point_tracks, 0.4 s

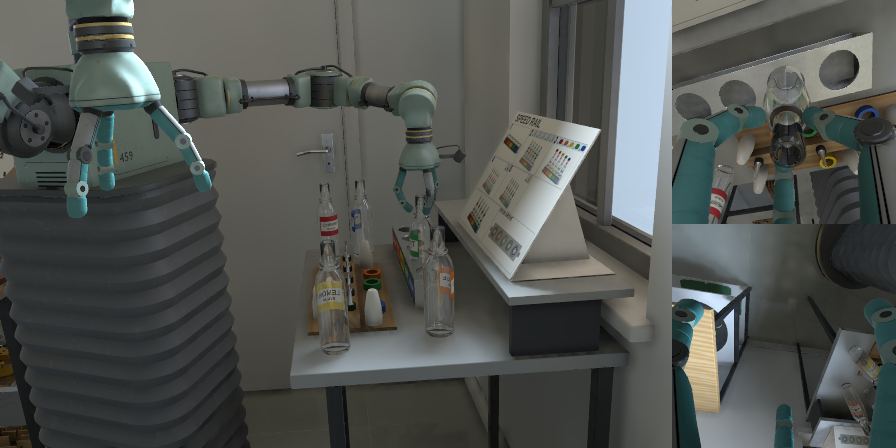R -237 -42 653, 7 96 27, 34 -28 90, 142, tips 0 -82 147, 71 41 147, -71 41 147. L 198 -41 1312, 7 96 27, 27 24 -93, 38, tips 0 27 147, 23 -13 147, -23 -13 146. Base. Camera 516, -7 -96 -27
0: (111.3, 79.5, 0.620)
1: (76.7, 203.6, 0.580)
2: (171.7, 172.7, 0.725)
3: (0.000, -0.082, 0.147)
4: (0.071, 0.041, 0.147)
5: (-0.071, 0.041, 0.147)
10: (418.6, 153.8, 1.280)
11: (425.3, 207.8, 1.285)
12: (415.2, 202.6, 1.339)
13: (0.000, 0.027, 0.147)
14: (0.023, -0.013, 0.147)
15: (-0.023, -0.013, 0.146)
base: (0.000, 0.000, 0.000)

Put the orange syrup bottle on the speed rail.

0: (111.1, 79.5, 0.620)
1: (76.6, 203.5, 0.580)
2: (171.7, 172.7, 0.725)
10: (418.2, 130.9, 1.260)
11: (425.3, 186.0, 1.263)
12: (414.5, 181.3, 1.320)
13: (0.000, 0.029, 0.147)
14: (0.025, -0.014, 0.147)
15: (-0.025, -0.015, 0.146)
